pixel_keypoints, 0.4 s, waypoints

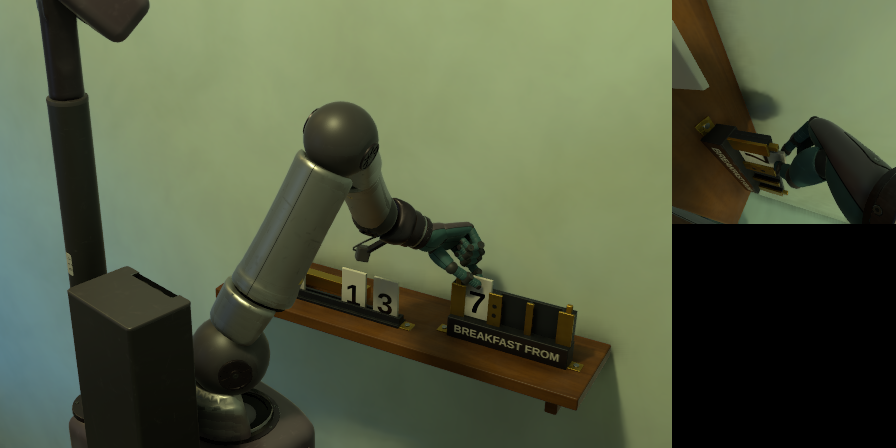R 248 98 1712, 66 75 -3, 49 -40 77, 0, tips 15 38 124, 16 54 125, 6 45 63, -10 42 56, -22 41 51. Camera 935, 0 -90 -43

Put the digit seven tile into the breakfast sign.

R594507501636588499641579502t500498500i500502500m500500500r500500500l501499501
